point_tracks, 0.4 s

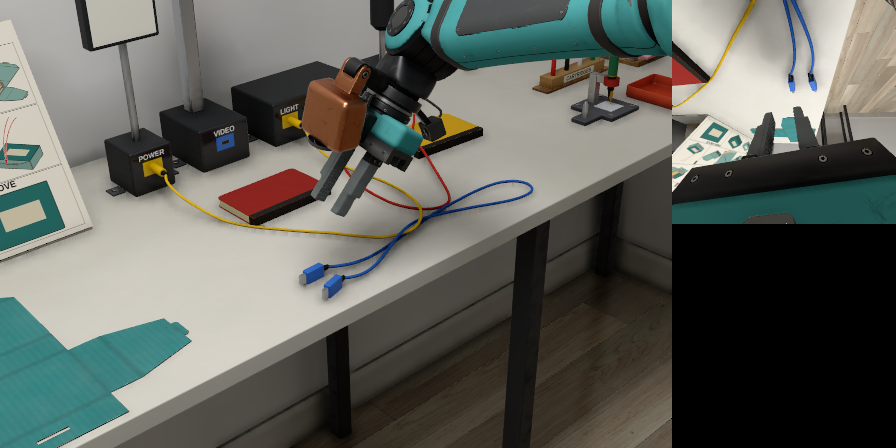R -5 -31 1100, -51 84 17, 65 51 -57, 27. Camera 600, -3 -88 -48
0: (382.6, 111.3, 1.080)
1: (318.6, 187.6, 1.114)
2: (343.8, 206.7, 1.087)

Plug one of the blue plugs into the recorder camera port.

0: (384.3, 120.7, 1.079)
1: (320.7, 196.6, 1.111)
2: (340.9, 213.1, 1.091)
